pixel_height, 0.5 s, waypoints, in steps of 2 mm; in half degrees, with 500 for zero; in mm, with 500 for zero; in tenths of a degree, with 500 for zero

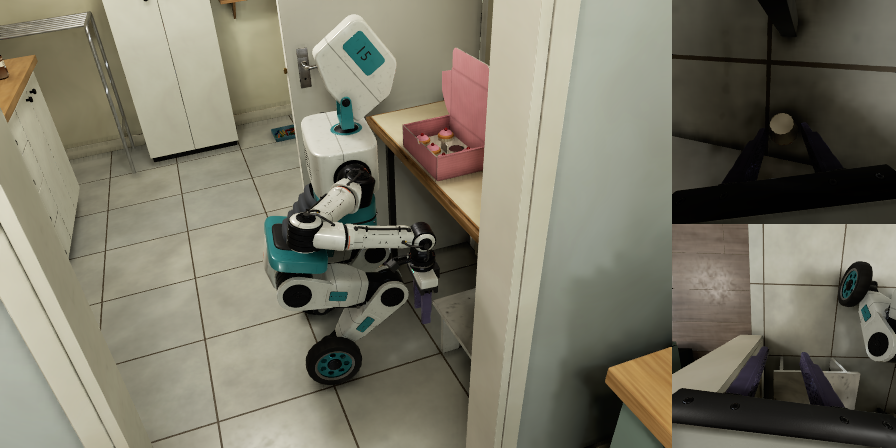R 143 1105 1174, 0 100 0, -18 0 98, 55. L 58 1642 2056, 14 98 14, -85 19 -49, 57. Base. Camera 1679, -5 56 83, 100 9 0

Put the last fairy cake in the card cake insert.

R421311286500500500500 L380269011500501500500 B500500500
